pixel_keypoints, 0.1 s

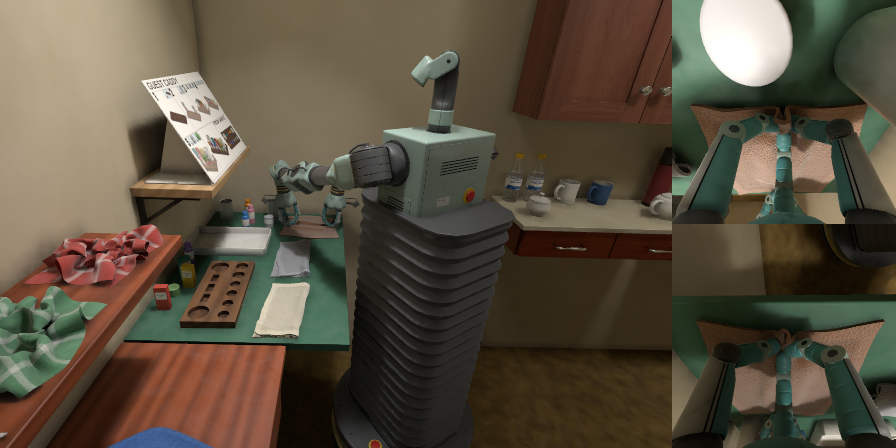R -20 4 1624, -17 89 43, -49 30 -82, 4, tips 0 -13 144, 6 5 142, -8 4 143. L -207 -4 1629, 9 90 43, -49 -34 81, 5, tips 0 11 143, 8 -6 143, -10 -5 143. Base. Camera 1511, 4 -90 -43

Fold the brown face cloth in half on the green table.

R499464500497499503493502497t500517491i481487485m520489486 L447461498451498494453499501t500485492i481513486m521512485 B500500500
